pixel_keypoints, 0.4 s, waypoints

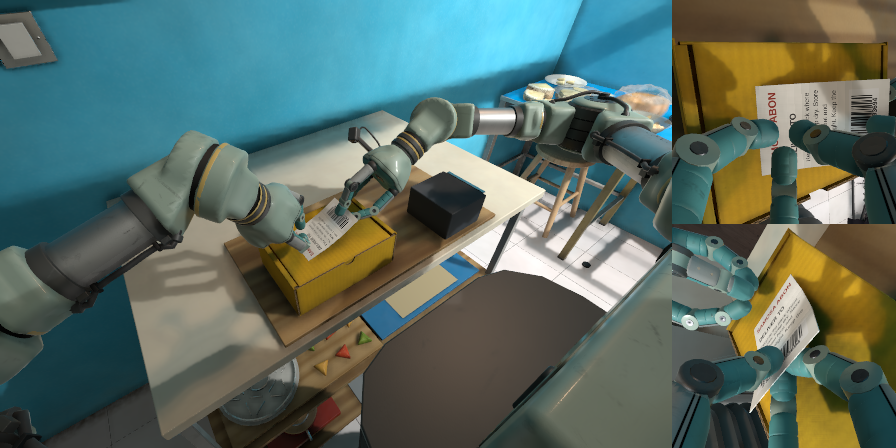R 15 -23 585, -71 70 0, 39 40 83, 0, tips 0 -9 147, 6 4 146, -6 3 147. L -68 13 543, 27 26 93, 34 -93 16, 10, tips 0 13 146, 11 -6 147, -11 -6 147. Base. Camera 503, -3 -74 -67

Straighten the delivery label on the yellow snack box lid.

R553417512506481512510487512t500504498i495497497m506497496 L437491544471505536463532535t500500500i500500500m500500499 B500500500
